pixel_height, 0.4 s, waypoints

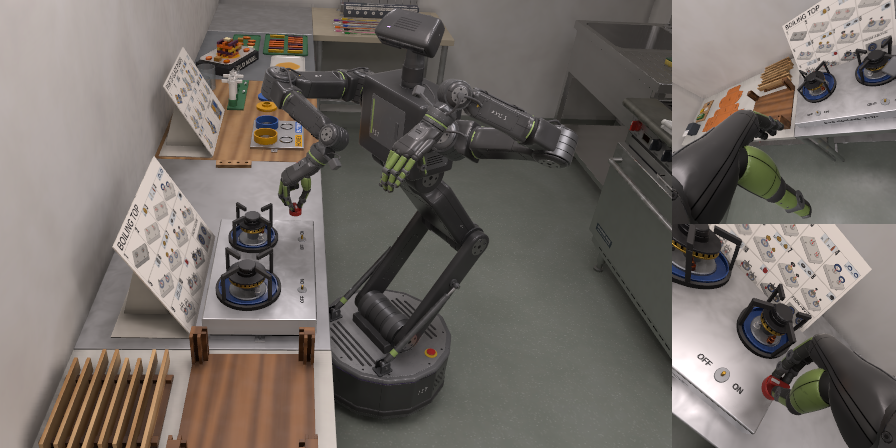R -65 925 1496, 0 100 1, -97 0 -23, 6, tips 15 35 124, 24 56 126, 6 58 125, -10 42 56, -22 42 51. L 199 707 1287, 0 100 0, 84 0 54, 96, tips 15 12 123, 21 -106 124, 4 -106 125, -13 -107 122, -28 -104 102. Base. Camera 1060, 3 55 83, 100 -5 0

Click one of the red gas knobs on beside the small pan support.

R301222118500519500494t503523491i497487495m499490495r500500500l500500500 L403177353500500500500 B500500500
